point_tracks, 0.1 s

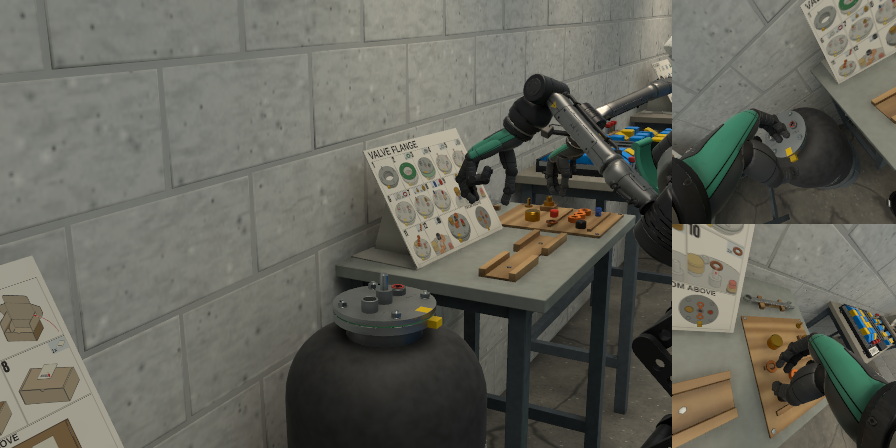R 576 -88 2047, 3 97 25, -23 -24 94, 20, tips 15 29 125, 24 64 125, 6 64 125, -10 40 66, -21 39 60. L 283 -51 1465, 4 97 26, 87 10 -49, 44, tips 15 -17 125, 24 -76 125, 6 -77 125, -10 -40 66, -22 -39 60. Base. Camera 567, -3 -97 -26
0: (559.7, 142.8, 2.016)
1: (561.6, 190.5, 2.028)
2: (553.9, 187.4, 2.066)
3: (0.015, 0.029, 0.125)
4: (0.024, 0.064, 0.125)
5: (0.006, 0.064, 0.125)
6: (-0.010, 0.040, 0.066)
7: (-0.021, 0.039, 0.060)
10: (489.1, 130.9, 1.434)
11: (505.0, 196.9, 1.450)
12: (471.6, 194.1, 1.481)
13: (0.015, -0.017, 0.125)
14: (0.024, -0.076, 0.125)
15: (0.006, -0.077, 0.125)
16: (-0.010, -0.040, 0.066)
17: (-0.022, -0.039, 0.060)
base: (0.000, 0.000, 0.000)

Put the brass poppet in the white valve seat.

0: (559.6, 142.8, 2.016)
1: (561.6, 190.5, 2.027)
2: (553.8, 187.4, 2.065)
3: (0.015, 0.030, 0.125)
4: (0.024, 0.064, 0.126)
6: (-0.010, 0.041, 0.066)
7: (-0.021, 0.040, 0.060)
10: (488.9, 131.2, 1.434)
11: (504.9, 197.1, 1.449)
12: (471.5, 194.3, 1.481)
16: (-0.010, -0.040, 0.067)
17: (-0.021, -0.040, 0.059)
base: (-0.005, -0.045, -0.033)
